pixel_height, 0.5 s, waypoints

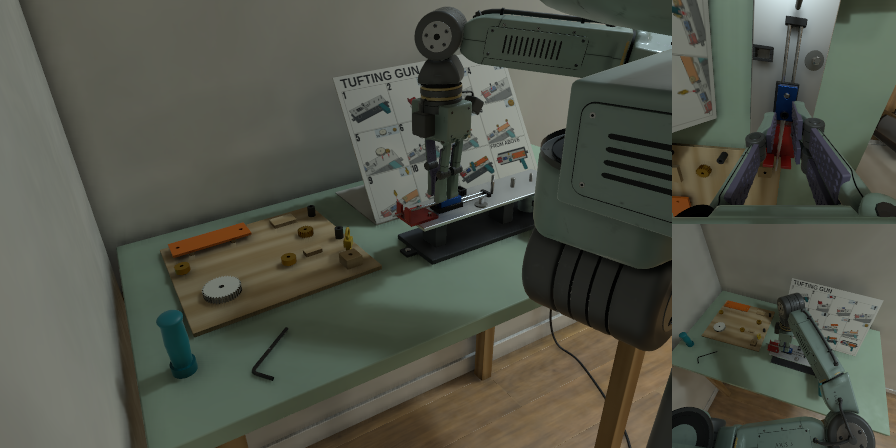R 147 344 771, 0 100 0, 54 0 -84, 18. Base. Camera 457, -4 46 89, 100 9 0

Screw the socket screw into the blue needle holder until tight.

R443187113500374500500 B500500500
